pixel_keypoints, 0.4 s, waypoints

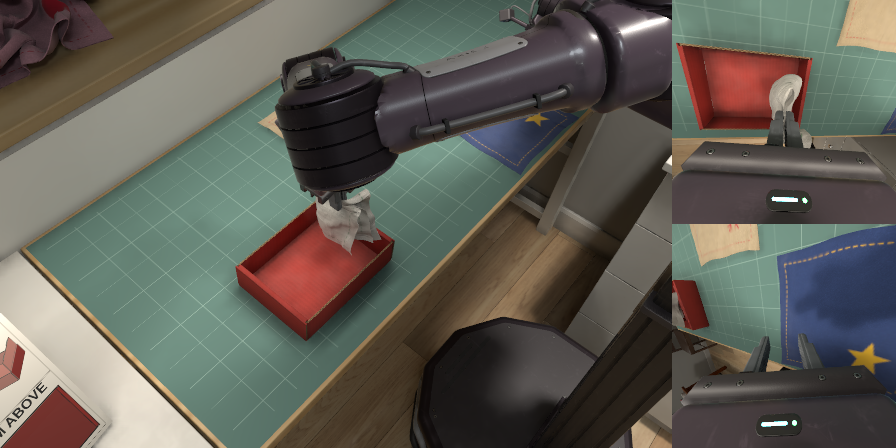R 346 -258 1333, -42 79 44, 53 -19 83, 40. L 4 -39 1068, 7 52 85, 66 -66 35, 3. Base. Camera 979, 3 -61 -79

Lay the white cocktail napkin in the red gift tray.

L488434526502483525496493528 B500500500
